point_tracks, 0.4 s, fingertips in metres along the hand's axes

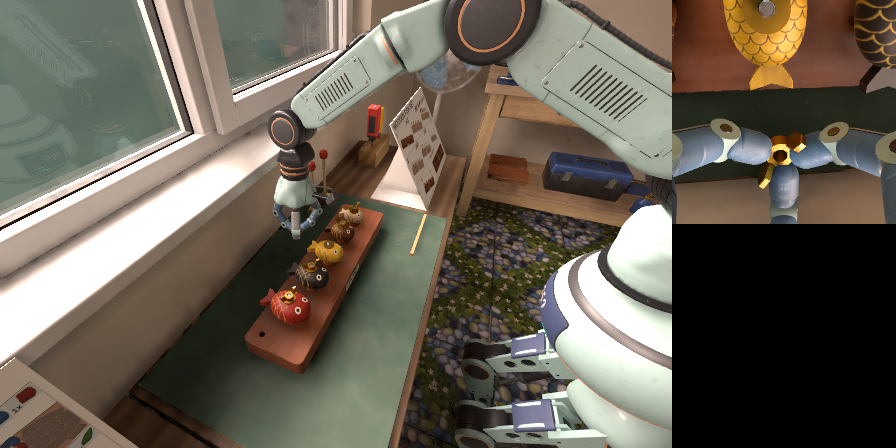R -93 19 727, -4 82 57, -82 30 -49, 11, tips 0 -17 132, 11 6 132, -9 5 132. Base. Camera 592, -1 -78 -63
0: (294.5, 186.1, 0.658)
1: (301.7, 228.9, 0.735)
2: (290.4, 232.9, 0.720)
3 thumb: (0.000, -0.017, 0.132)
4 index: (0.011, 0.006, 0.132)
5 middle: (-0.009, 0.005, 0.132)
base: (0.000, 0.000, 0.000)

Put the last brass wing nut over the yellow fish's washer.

0: (320.4, 186.3, 0.638)
1: (325.1, 232.5, 0.707)
2: (321.9, 237.0, 0.691)
3 thumb: (0.000, -0.010, 0.127)
4 index: (0.006, 0.001, 0.128)
5 middle: (-0.003, 0.002, 0.128)
